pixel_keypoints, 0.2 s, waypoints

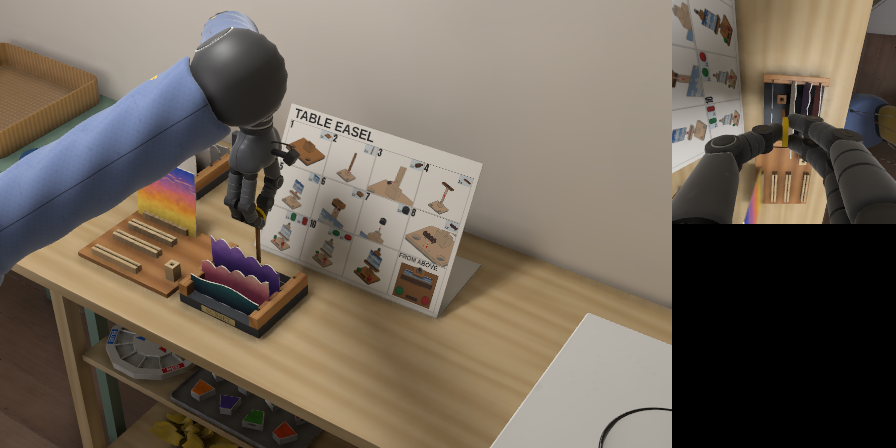R -143 -20 1861, -3 83 56, -56 45 -69, 2, tips 0 -11 176, 15 13 178, -15 13 177. Base. Camera 1269, 0 -81 -59

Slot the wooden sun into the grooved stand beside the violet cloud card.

R420403502424484501418490503t500507497i500495498m500495498 B500500500
